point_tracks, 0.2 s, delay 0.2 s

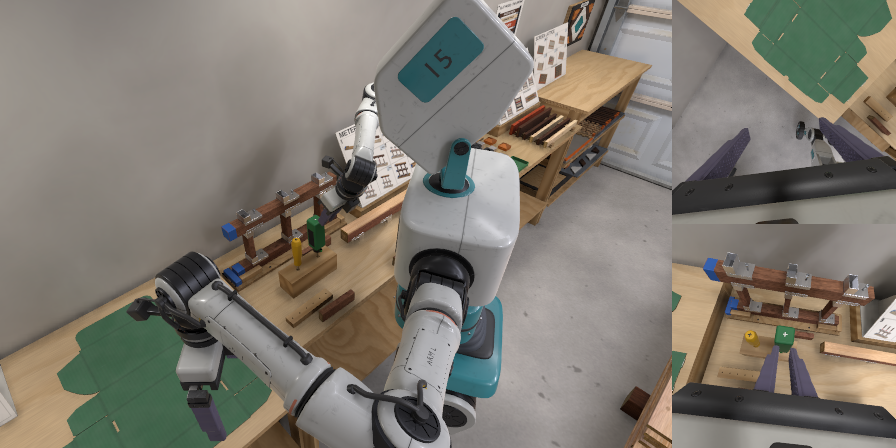R -29 -16 1206, -34 43 84, 72 -45 53, 19. L -180 270 670, 0 77 64, -2 -64 77, 128. Base. Camera 1020, -1 -77 -64
0: (339.4, 197.8, 1.105)
1: (320.2, 220.5, 1.195)
2: (329.9, 214.7, 1.216)
10: (210.1, 346.6, 0.593)
11: (232.7, 349.1, 0.727)
12: (215.3, 436.0, 0.614)
base: (0.000, 0.000, 0.000)

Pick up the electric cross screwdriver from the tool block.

0: (339.4, 197.8, 1.105)
1: (314.9, 223.7, 1.185)
2: (334.9, 211.6, 1.227)
10: (210.3, 346.4, 0.593)
11: (232.8, 348.9, 0.727)
12: (215.5, 435.8, 0.614)
